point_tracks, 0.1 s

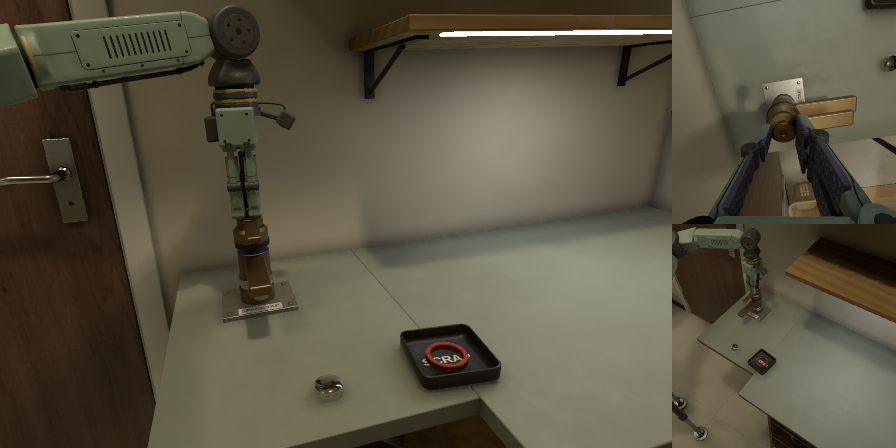R -141 -33 653, 4 95 31, 11 30 -95, 30. Camera 339, -4 -95 -31
0: (238.0, 124.9, 0.616)
1: (247.8, 198.3, 0.677)
2: (244.9, 206.3, 0.630)

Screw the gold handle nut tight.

0: (238.3, 124.9, 0.617)
1: (239.9, 199.3, 0.673)
2: (254.1, 205.0, 0.635)
